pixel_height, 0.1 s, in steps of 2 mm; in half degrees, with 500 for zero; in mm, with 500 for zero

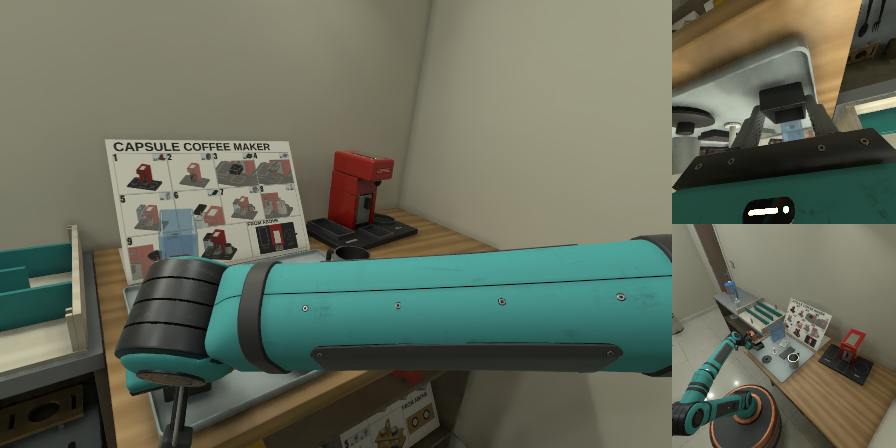R -161 353 354, -27 79 55, -89 0 -45, 57. Camera 1250, 3 34 94, 100 -9 0

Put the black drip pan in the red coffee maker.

R186366453500500500490
